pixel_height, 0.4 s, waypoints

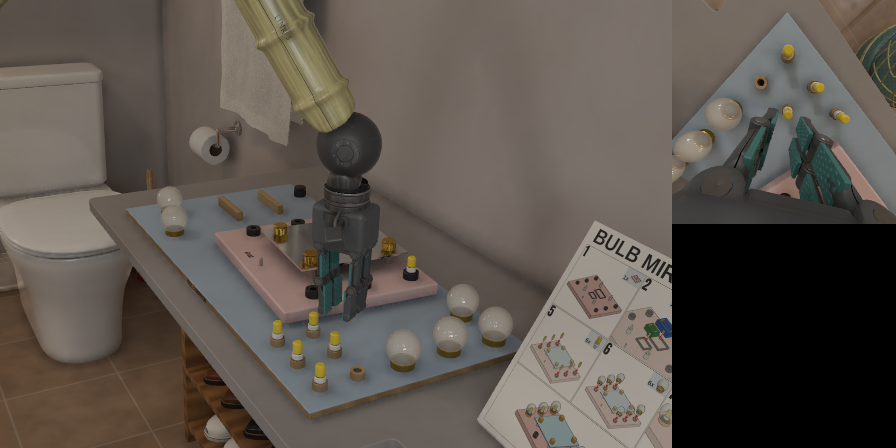R 31 554 1071, 0 100 0, -87 0 50, 26. Camera 652, 1 38 93, 100 -4 0

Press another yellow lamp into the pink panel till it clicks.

R336310086500500500500
